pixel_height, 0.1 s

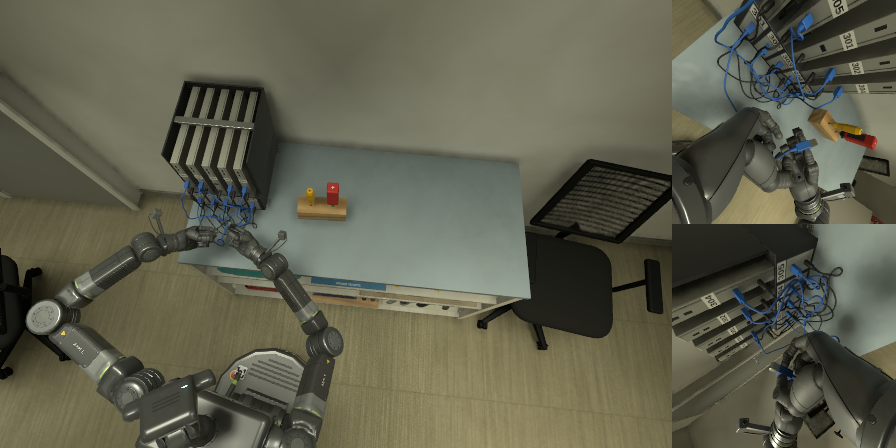R -371 1139 422, -83 -45 33, -22 81 55, 3, tips 18 33 106, 21 58 108, 6 45 63, -10 43 56, -22 42 51. L -388 1150 401, 99 17 4, 16 -80 -57, 18, tips 17 -24 107, 17 -70 108, 6 -43 74, -10 -41 66, -22 -39 60. Base. Camera 1354, 1 93 36, 100 -1 0

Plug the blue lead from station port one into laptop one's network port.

R223226215500500500497t502512493i500488493m500500500r500499500l500500500 L220233204499504496500t500500500i500500500m500500500r500500500l500500500 B500500500
